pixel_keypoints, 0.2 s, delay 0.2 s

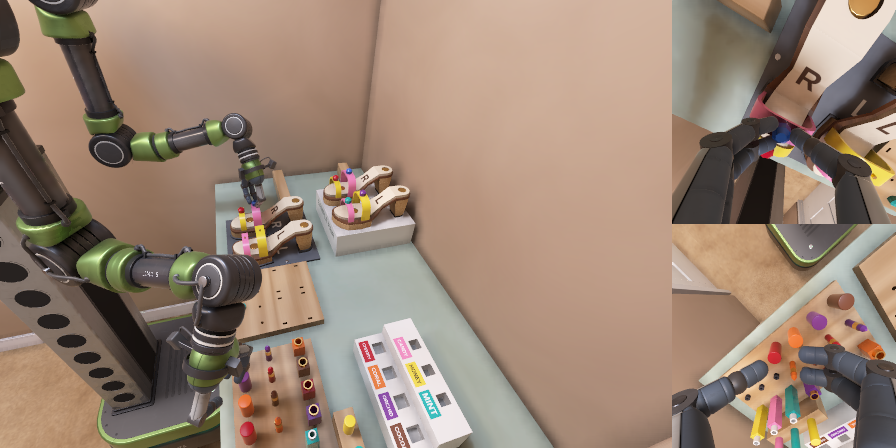R -193 293 555, -5 76 65, 32 -60 73, 28, tips 0 -24 129, 12 22 130, -12 22 131. L -263 -74 1028, -10 75 65, 64 55 -53, 12, tips 0 15 144, 12 -15 146, -12 -15 146. Base. Camera 1539, 5 -76 -64

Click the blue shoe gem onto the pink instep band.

R377697500t500500500i500500500m500500500 L416418500422470498415460503t500504500i500496500m500496500 B500500500
